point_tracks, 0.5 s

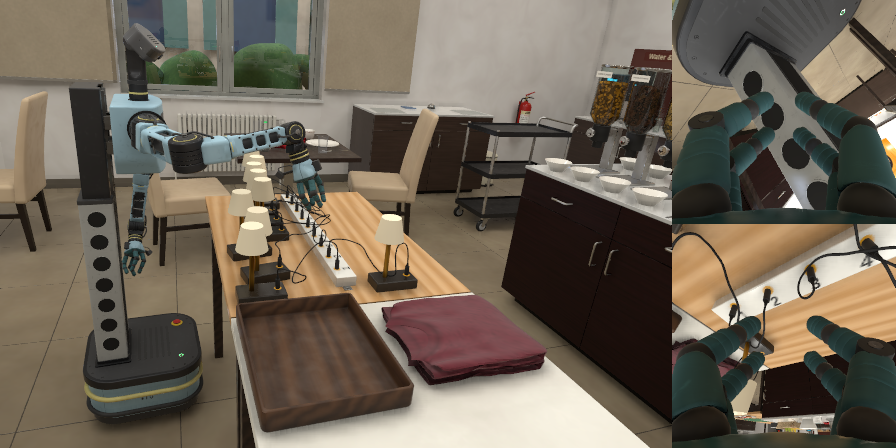R -62 -67 1481, 32 91 27, 17 -34 93, 38, tips 18 -27 131, 19 27 131, -19 27 131, -19 -27 131. L -879 202 2085, 14 87 -47, 84 -35 -41, 17, tips 19 17 131, 19 -17 131, -19 -16 131, -19 17 131. Base. Camera 1465, 7 -93 -36
0: (301.6, 164.4, 1.448)
1: (312.8, 203.9, 1.454)
2: (316.7, 198.4, 1.508)
3: (0.018, -0.027, 0.131)
4: (0.019, 0.027, 0.131)
5: (-0.019, 0.027, 0.131)
6: (-0.019, -0.027, 0.131)
10: (133.8, 245.0, 2.142)
11: (135.1, 268.3, 2.078)
12: (129.3, 271.0, 2.093)
13: (0.019, 0.017, 0.131)
14: (0.019, -0.017, 0.131)
15: (-0.019, -0.016, 0.131)
16: (-0.019, 0.017, 0.131)
base: (0.000, 0.000, 0.000)

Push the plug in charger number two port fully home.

0: (312.9, 200.7, 1.431)
1: (323.7, 240.1, 1.450)
2: (322.0, 232.8, 1.503)
10: (133.9, 245.0, 2.142)
11: (135.1, 268.3, 2.077)
12: (129.3, 271.1, 2.093)
13: (0.019, 0.016, 0.131)
15: (-0.019, -0.017, 0.131)
